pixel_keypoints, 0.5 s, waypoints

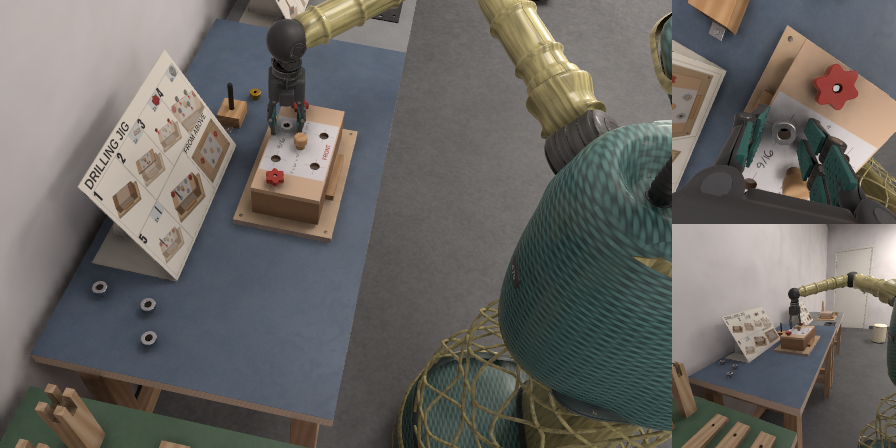R -118 -240 1427, -7 61 79, 100 1 8, 48. Base. Camera 1115, 7 -61 -79

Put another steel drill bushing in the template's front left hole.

R449266469435328471464329471
